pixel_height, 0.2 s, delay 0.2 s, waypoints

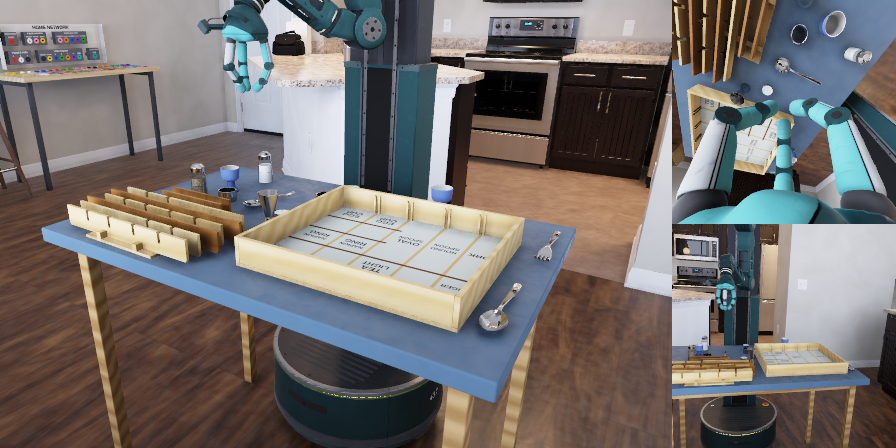R -191 130 1175, 0 100 0, 64 0 77, 17, tips 0 -17 152, 15 8 152, -15 8 152. Base. Camera 415, 0 36 93, 100 -1 0

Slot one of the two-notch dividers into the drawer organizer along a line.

R248095261500499500499t500500501i499500501m501500501 B501500500
